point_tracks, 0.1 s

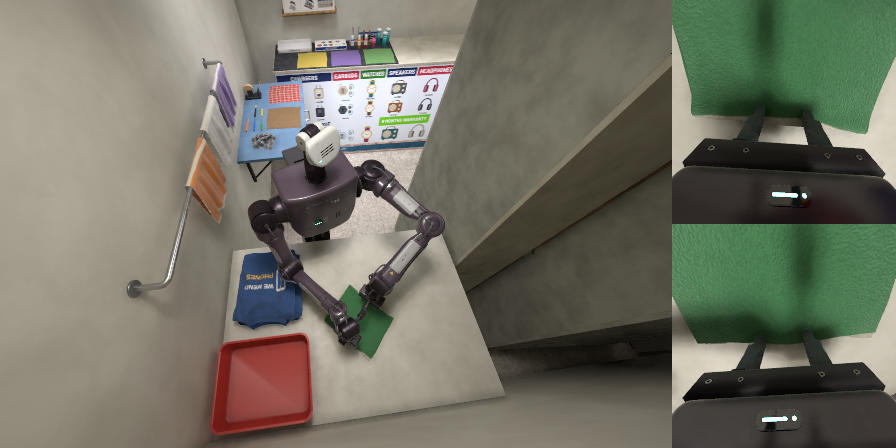R 45 507 1084, -1 55 83, 81 50 -32, 54. L 158 374 1162, -1 55 83, -80 -50 32, 54. Base. Camera 1212, -2 -52 -85
0: (346.6, 332.3, 0.984)
1: (338.4, 331.8, 1.096)
2: (352.1, 342.7, 1.072)
10: (371.6, 293.8, 1.062)
11: (361.6, 297.1, 1.173)
12: (374.8, 306.5, 1.150)
base: (0.000, 0.000, 0.000)

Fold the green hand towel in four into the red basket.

0: (346.6, 332.4, 0.986)
1: (338.4, 332.0, 1.098)
2: (352.1, 342.8, 1.074)
10: (371.4, 294.1, 1.065)
11: (361.5, 297.3, 1.176)
12: (374.7, 306.7, 1.153)
